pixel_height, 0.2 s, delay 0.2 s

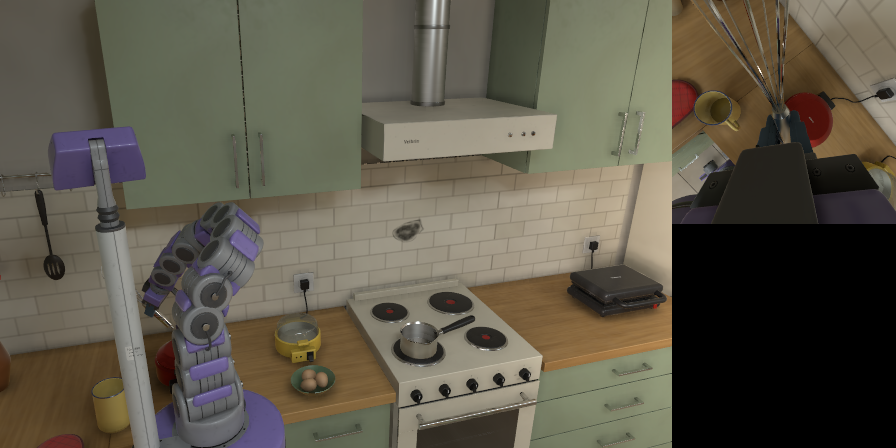R -568 807 1417, -44 82 37, 26 -27 93, 19. Base. Camera 1129, 0 35 94, 100 1 0

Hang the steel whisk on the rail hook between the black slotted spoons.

R126286391517475538481
